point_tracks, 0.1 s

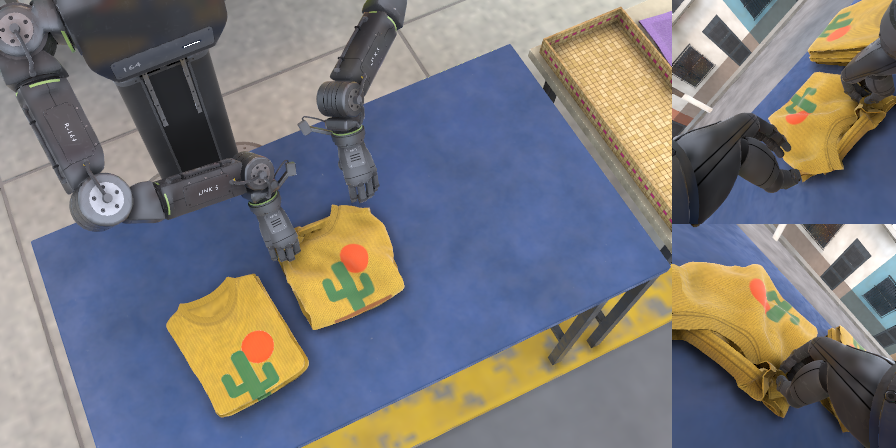R -99 45 1619, 3 43 90, 47 79 -40, 0, tips 14 43 98, 17 54 104, 3 54 104, -11 53 102, -23 55 92. L 33 -71 1577, 4 44 90, -31 -85 43, 25, tips 12 -21 104, 17 -58 105, 3 -58 105, -11 -59 102, -23 -60 92. Base. Camera 2268, -4 -44 -90
0: (281.8, 219.2, 1.511)
1: (285.2, 240.6, 1.623)
2: (289.5, 248.3, 1.615)
3: (0.014, 0.043, 0.098)
4: (0.017, 0.054, 0.104)
5: (0.003, 0.054, 0.104)
6: (-0.011, 0.053, 0.102)
7: (-0.023, 0.055, 0.092)
10: (350.1, 157.5, 1.469)
11: (347.8, 178.9, 1.587)
12: (354.9, 197.3, 1.567)
13: (0.012, -0.021, 0.104)
14: (0.017, -0.058, 0.105)
15: (0.003, -0.058, 0.105)
16: (-0.011, -0.059, 0.102)
17: (-0.023, -0.060, 0.092)
base: (0.000, 0.000, 0.000)

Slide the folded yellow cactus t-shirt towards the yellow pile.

0: (281.8, 219.5, 1.511)
1: (285.2, 240.9, 1.623)
2: (289.5, 248.6, 1.615)
3: (0.013, 0.036, 0.102)
4: (0.017, 0.050, 0.104)
5: (0.003, 0.052, 0.104)
6: (-0.011, 0.050, 0.102)
7: (-0.023, 0.052, 0.092)
10: (350.2, 157.6, 1.469)
11: (347.8, 178.9, 1.587)
12: (354.9, 197.4, 1.567)
14: (0.017, -0.059, 0.105)
16: (-0.010, -0.059, 0.102)
17: (-0.024, -0.060, 0.092)
